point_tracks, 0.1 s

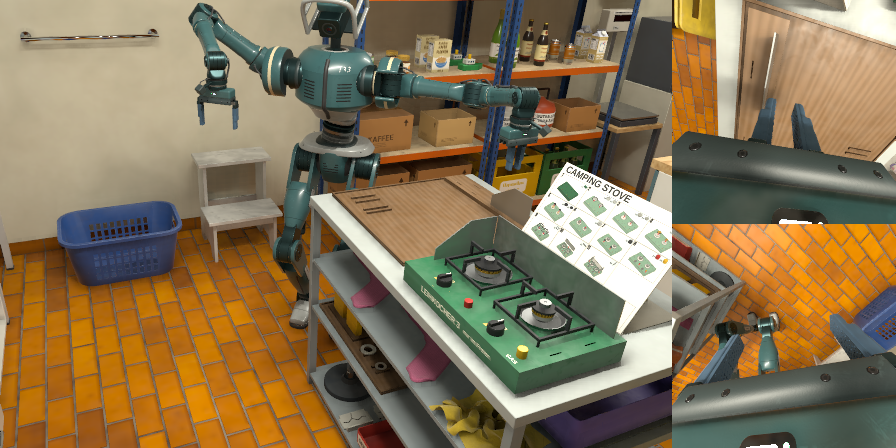R -397 -341 2019, -4 89 45, -97 -15 21, 110. L 538 -177 1811, -4 89 45, -91 16 -39, 22. Base. Camera 1662, 4 -89 -45
0: (216.0, 87.2, 1.965)
1: (235.5, 124.7, 2.006)
2: (200.0, 120.1, 2.033)
10: (519.3, 126.4, 1.757)
11: (506.8, 165.4, 1.803)
12: (517.6, 163.8, 1.819)
base: (0.000, 0.000, 0.000)

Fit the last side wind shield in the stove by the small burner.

0: (215.8, 87.3, 1.965)
1: (235.3, 124.8, 2.006)
2: (199.8, 120.3, 2.033)
10: (519.1, 126.5, 1.757)
11: (506.7, 165.4, 1.803)
12: (517.5, 163.8, 1.819)
base: (-0.012, 0.013, 0.013)
